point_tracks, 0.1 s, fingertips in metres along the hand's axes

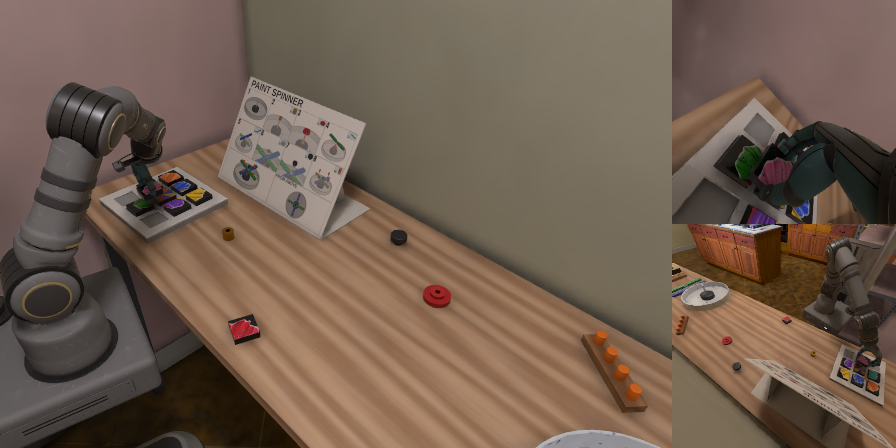R -456 -89 1191, 6 80 60, -61 -44 65, 44, tips 13 10 104, 18 66 105, 4 67 105. Base. Camera 1556, 2 -80 -60
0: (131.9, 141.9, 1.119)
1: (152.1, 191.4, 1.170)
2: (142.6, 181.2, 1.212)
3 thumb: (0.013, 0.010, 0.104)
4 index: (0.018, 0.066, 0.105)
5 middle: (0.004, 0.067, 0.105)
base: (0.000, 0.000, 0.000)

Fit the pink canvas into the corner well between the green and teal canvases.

0: (111.0, 139.3, 1.134)
1: (132.3, 186.6, 1.191)
2: (123.2, 180.0, 1.220)
3 thumb: (0.014, 0.026, 0.102)
4 index: (0.018, 0.056, 0.104)
5 middle: (0.004, 0.062, 0.104)
